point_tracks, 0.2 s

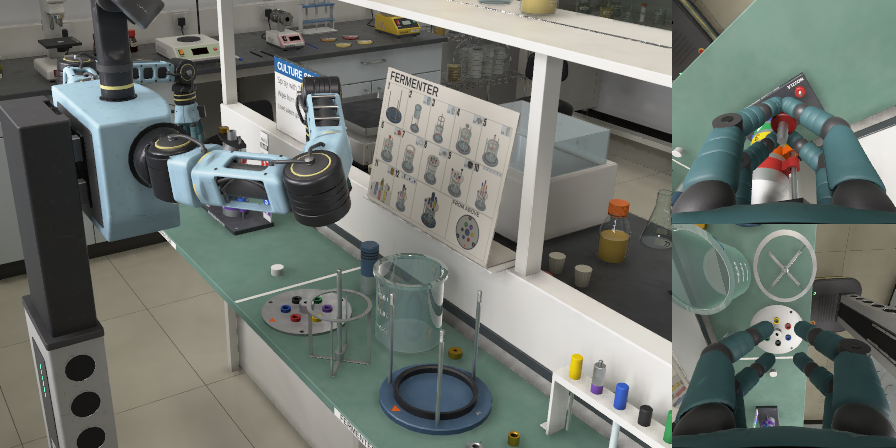R -25 -34 1592, 1 91 41, -88 20 -44, 19, tips 19 -17 131, 19 18 131, -19 17 131, -19 -17 131. L -395 -205 2290, 9 92 38, 7 -38 92, 0, tips 19 4 131, 19 -7 131, -19 -5 131, -19 6 131. Base. Camera 925, 0 -91 -41
0: (321.1, 146.2, 1.544)
1: (330.9, 203.6, 1.601)
2: (313.2, 207.5, 1.584)
3: (0.019, -0.017, 0.131)
4: (0.019, 0.018, 0.131)
5: (-0.019, 0.017, 0.131)
6: (-0.019, -0.017, 0.131)
10: (185.7, 106.7, 2.245)
11: (193.2, 147.9, 2.299)
12: (191.5, 150.0, 2.281)
13: (0.019, 0.004, 0.131)
14: (0.019, -0.007, 0.131)
15: (-0.019, -0.005, 0.131)
16: (-0.019, 0.006, 0.131)
base: (0.000, 0.000, 0.000)

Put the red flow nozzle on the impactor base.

0: (321.8, 146.3, 1.545)
1: (331.5, 203.7, 1.602)
2: (313.7, 207.6, 1.585)
3: (0.019, -0.017, 0.132)
4: (0.019, 0.017, 0.131)
5: (-0.019, 0.018, 0.131)
6: (-0.019, -0.017, 0.132)
10: (200.6, 122.7, 2.288)
11: (207.7, 162.7, 2.343)
12: (206.2, 165.0, 2.325)
13: (0.019, -0.006, 0.126)
14: (0.019, 0.008, 0.125)
15: (-0.019, 0.008, 0.124)
16: (-0.019, -0.006, 0.125)
